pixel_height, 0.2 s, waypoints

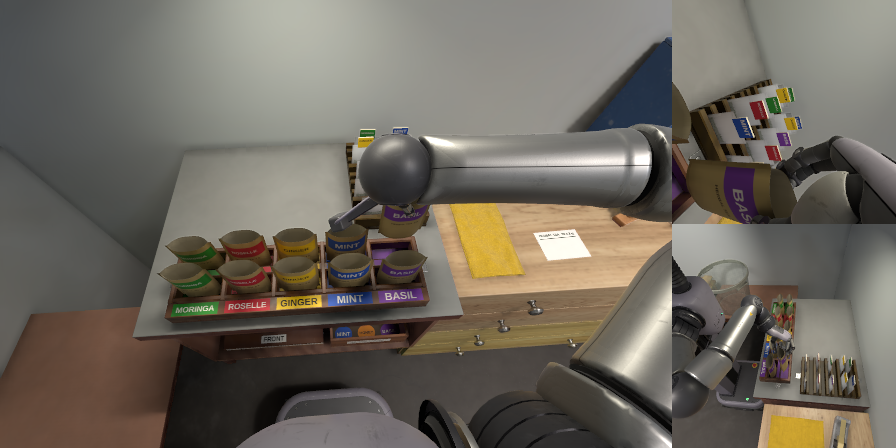R 113 391 301, 43 90 -1, -8 4 100, 28, tips 13 17 104, 20 58 106, 5 58 105, -8 35 50. Base. Head -4 57. Camera 593, 0 84 55, 100 0 0

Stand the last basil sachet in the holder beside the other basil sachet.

R401215158499501500485t500506499i499497499m500498499r500500500 B500500500
